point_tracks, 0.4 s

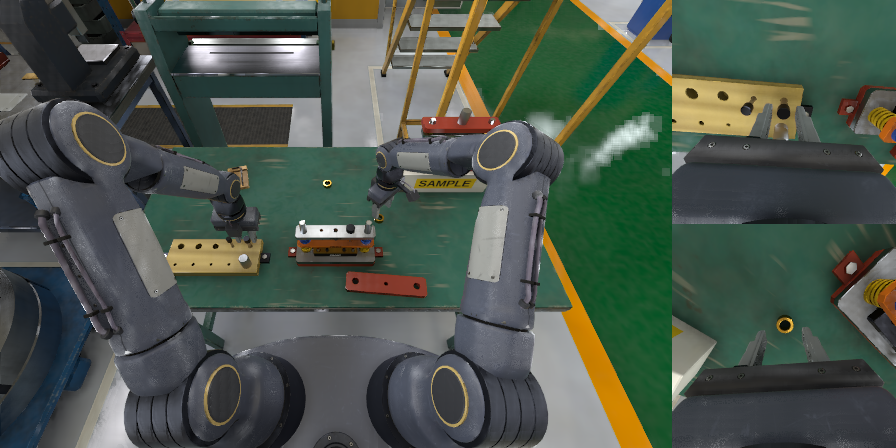R 143 -47 881, 0 55 83, -71 59 -39, 51. L -257 40 808, 0 55 83, 100 0 0, 33. Base. Head 0 56. Camera 766, 0 -56 -83
0: (386.5, 181.9, 0.781)
1: (387.9, 201.5, 0.895)
2: (373.4, 214.4, 0.867)
10: (232.8, 212.4, 0.708)
11: (254.6, 237.0, 0.808)
12: (236.1, 236.9, 0.808)
base: (0.000, 0.000, 0.000)
head: (0.000, 0.979)

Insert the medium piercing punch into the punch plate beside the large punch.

10: (232.8, 212.4, 0.708)
11: (248.9, 236.9, 0.808)
12: (241.9, 236.9, 0.808)
